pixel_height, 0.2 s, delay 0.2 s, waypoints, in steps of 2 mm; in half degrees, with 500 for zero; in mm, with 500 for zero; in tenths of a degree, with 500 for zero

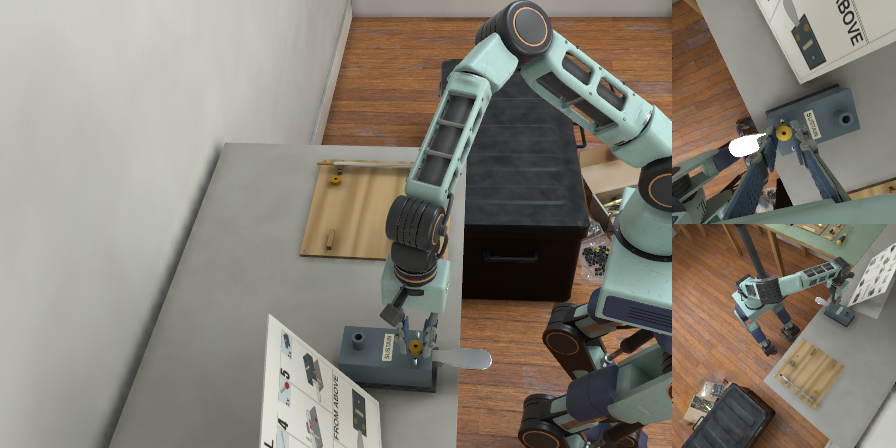R 44 1028 740, -1 100 0, -97 -1 25, 23. Base. Camera 1957, -6 71 71, 100 9 0

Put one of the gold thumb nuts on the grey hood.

R414348462500500500495 B500500500
